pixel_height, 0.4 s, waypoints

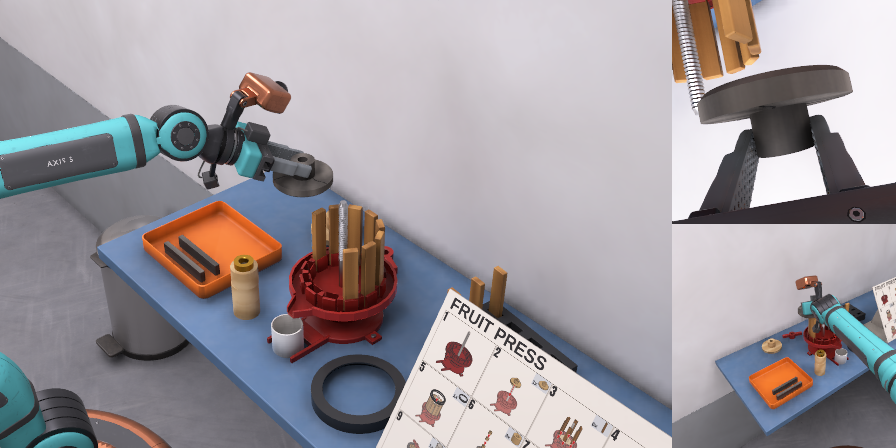R -64 868 1383, 86 43 26, -29 0 96, 40. Camera 1165, 0 59 81, 100 0 0

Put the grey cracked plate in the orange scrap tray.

R251181201501539500490
